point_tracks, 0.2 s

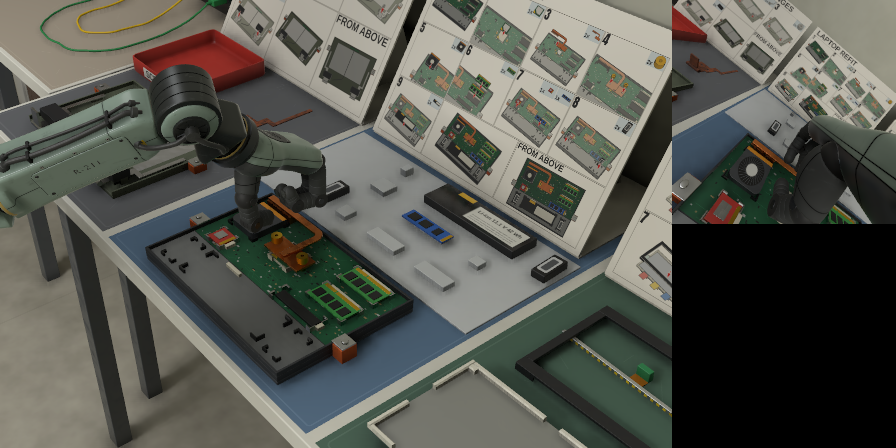R -68 -8 1304, 6 80 60, 77 -42 48, 14, tips 22 33 129, 23 80 131, 8 52 89, -13 48 80. Base. Camera 790, -3 -81 -58
0: (273.5, 139.1, 1.231)
1: (272.2, 222.5, 1.296)
2: (292.9, 211.6, 1.312)
3: (0.022, 0.033, 0.129)
4: (0.023, 0.080, 0.131)
5: (0.008, 0.052, 0.089)
6: (-0.013, 0.048, 0.080)
base: (0.000, 0.000, 0.000)

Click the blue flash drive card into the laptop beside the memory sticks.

0: (312.9, 135.8, 1.234)
1: (310.2, 219.2, 1.298)
2: (330.6, 208.2, 1.314)
3: (0.022, 0.032, 0.129)
